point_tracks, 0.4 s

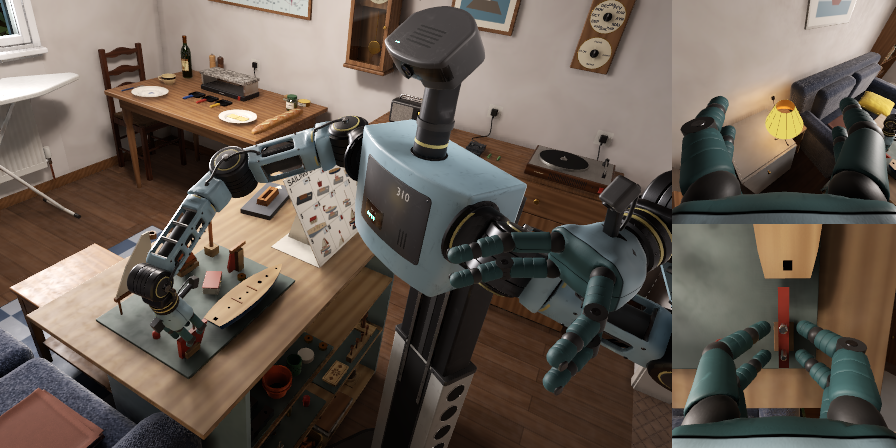R -356 259 1121, 9 64 76, 86 33 -38, 26, tips 19 -21 131, 19 21 131, -19 21 131, -19 -23 131. L 153 78 421, -89 41 -18, -40 -54 74, 112, tips 19 66 131, 19 -66 131, -19 -66 131, -19 66 131. Base. Camera 924, 8 -84 -54
0: (167.8, 306.1, 1.029)
1: (179.1, 327.3, 1.129)
2: (193.4, 335.4, 1.112)
3: (0.019, -0.021, 0.131)
4: (0.019, 0.021, 0.131)
5: (-0.019, 0.021, 0.131)
6: (-0.019, -0.023, 0.131)
10: (609.5, 253.1, 0.443)
11: (460.8, 265.2, 0.470)
12: (559.8, 366.0, 0.372)
13: (0.019, 0.066, 0.131)
14: (0.019, -0.066, 0.131)
15: (-0.019, -0.066, 0.131)
16: (-0.019, 0.066, 0.131)
base: (0.000, 0.000, 0.000)

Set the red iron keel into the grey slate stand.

0: (171.7, 311.3, 1.047)
1: (182.8, 331.9, 1.147)
2: (196.1, 339.5, 1.130)
3: (0.019, -0.020, 0.131)
4: (0.019, 0.020, 0.131)
5: (-0.019, 0.020, 0.131)
6: (-0.019, -0.020, 0.131)
10: (609.7, 253.4, 0.443)
11: (460.9, 265.4, 0.470)
12: (560.1, 366.3, 0.372)
